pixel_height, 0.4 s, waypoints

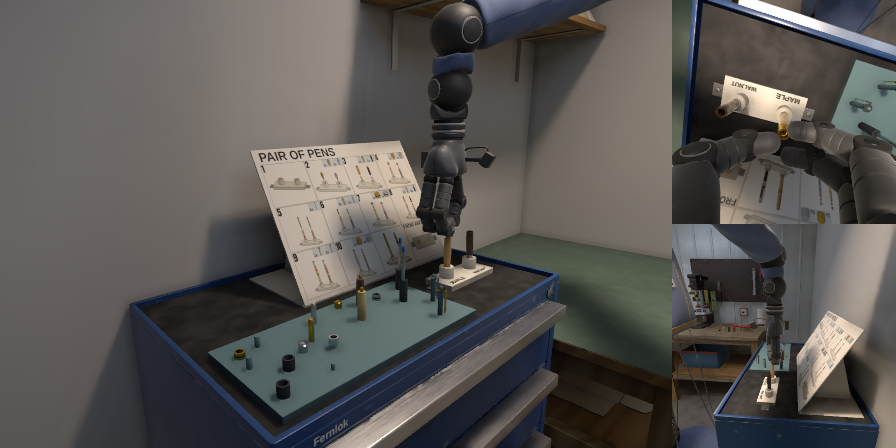R 204 210 793, 0 100 0, -59 0 -80, 3, tips 0 -15 159, 15 13 161, -15 7 158. Base. Camera 312, -1 23 97, 100 2 0

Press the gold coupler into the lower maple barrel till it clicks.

R442226112500500500497t500504498i500493497m500501500 B500500500
